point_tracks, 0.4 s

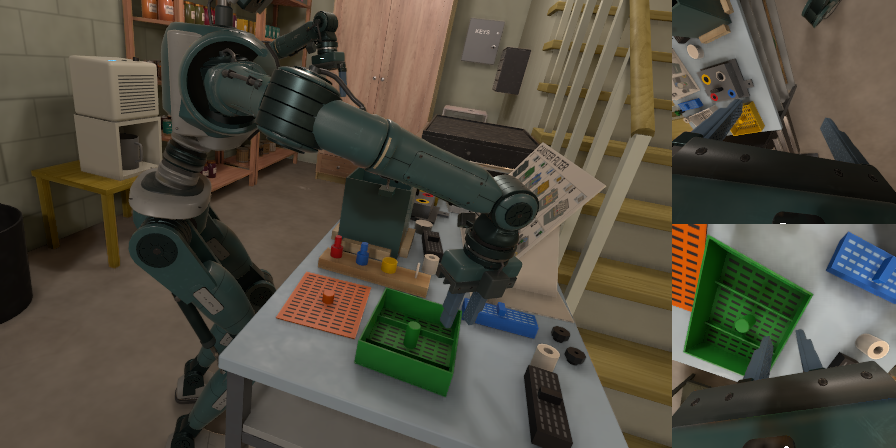R 197 149 633, -16 85 49, 94 -2 34, 33. L -19 -421 1276, 6 95 29, -68 -17 71, 110. Base. Camera 433, 13 -91 -39
0: (483.6, 255.2, 0.573)
1: (443.8, 317.7, 0.623)
2: (471.4, 314.3, 0.642)
10: (326.5, 53.1, 1.241)
11: (316.0, 94.3, 1.322)
12: (343.0, 91.9, 1.229)
base: (0.000, 0.000, 0.000)

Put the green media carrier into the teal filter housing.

0: (455.2, 250.1, 0.560)
1: (419.3, 307.0, 0.629)
2: (452.9, 311.9, 0.626)
10: (326.2, 53.1, 1.240)
11: (315.8, 94.3, 1.322)
12: (342.7, 91.9, 1.229)
